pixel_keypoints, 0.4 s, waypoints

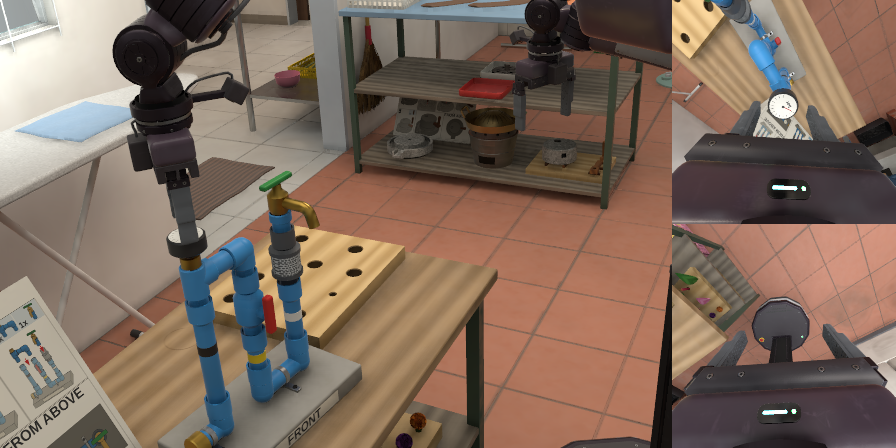R 413 -214 1612, 9 89 45, 86 -30 42, 110. L -184 -5 976, 9 89 45, 30 41 -86, 66. Base. Camera 1588, -8 -89 -45

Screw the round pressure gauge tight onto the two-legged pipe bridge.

R707251500680351500729327500 L356303445380475446367432450 B500500500
